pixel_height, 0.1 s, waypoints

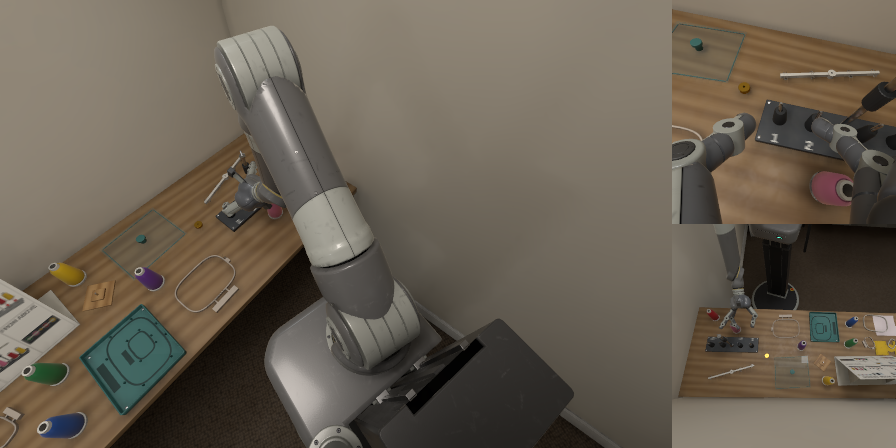R -337 793 603, -67 63 39, 48 -3 87, 60, tips 0 -43 176, 30 125 157, 0 41 178, -30 125 156. Base. Head -36 58. Camera 981, 0 85 53, 100 0 0

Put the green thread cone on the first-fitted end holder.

R217210185500504500499t500500500i500500500m500499500r500500500 B500500500
